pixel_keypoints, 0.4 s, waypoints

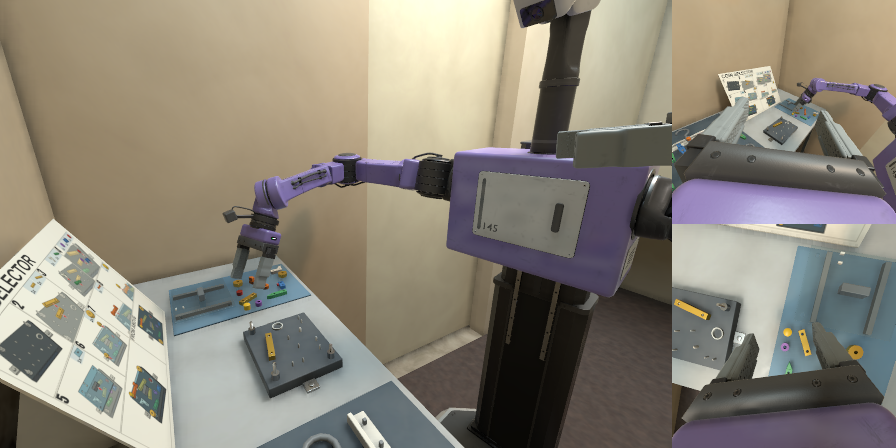R -209 129 754, -26 96 -7, -79 -17 60, 76. L 232 -74 301, -89 -3 46, 45 -25 86, 94. Base. Camera 429, -2 -95 -31

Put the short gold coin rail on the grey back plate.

R421514551424591556397577541 L895365498 B500500500
